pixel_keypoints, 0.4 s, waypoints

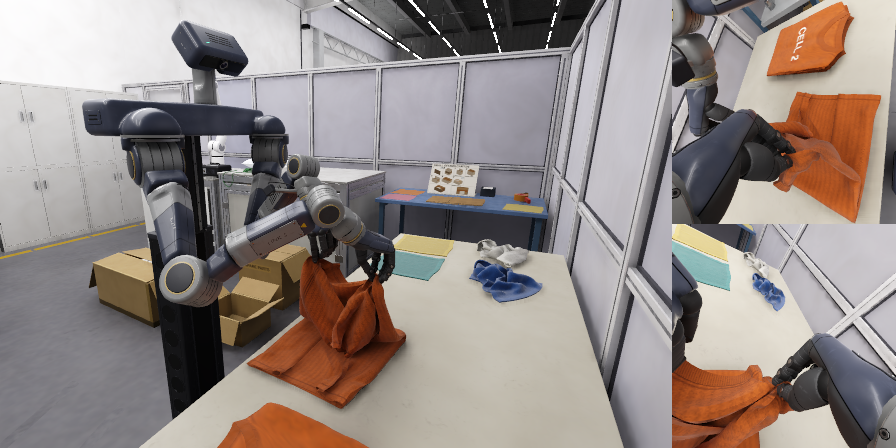R 90 119 847, 9 91 40, 88 -26 40, 0, tips 9 39 123, 21 45 124, 5 53 128, -12 48 122, -28 49 109. L -49 82 925, 8 92 38, -31 -34 89, 0, tips 13 -43 124, 23 -54 127, 3 -45 123, -12 -47 122, -28 -49 109. Base. Camera 1346, 1 -97 -25

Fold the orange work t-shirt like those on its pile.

R534505498t511535482i498482490m500483491r500500500l500500500 L475481498479543498481548498t508465480i496526488m501505498 B501510500
